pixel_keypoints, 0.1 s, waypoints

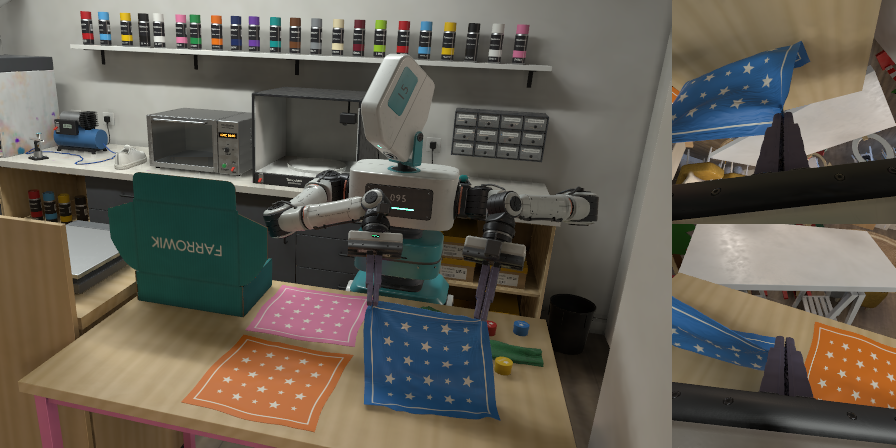R 83 171 1228, -7 86 -51, -100 -6 4, 2. L 313 195 1169, -28 92 -28, 91 16 -38, 2. Base. Camera 747, 4 -95 -32

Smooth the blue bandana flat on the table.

R531517421533584402526583401 L658527414655610394640605397 B500500500
